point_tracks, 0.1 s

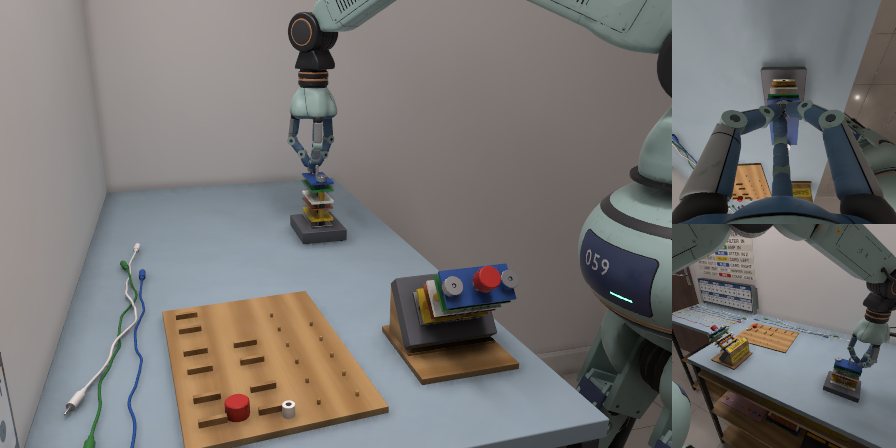R -46 -130 1209, -1 95 32, 97 9 -24, 8, tips 0 -12 146, 11 4 147, -12 1 146. Base. Camera 405, 0 -95 -32
0: (312.4, 100.4, 1.171)
1: (306.0, 159.1, 1.213)
2: (318.9, 160.0, 1.206)
3: (0.000, -0.012, 0.146)
4: (0.011, 0.004, 0.147)
5: (-0.012, 0.001, 0.146)
base: (0.000, 0.000, 0.000)

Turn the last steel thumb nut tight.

0: (312.4, 98.9, 1.170)
1: (306.6, 157.8, 1.211)
2: (318.3, 158.8, 1.204)
4: (0.007, 0.007, 0.147)
5: (-0.010, 0.005, 0.146)
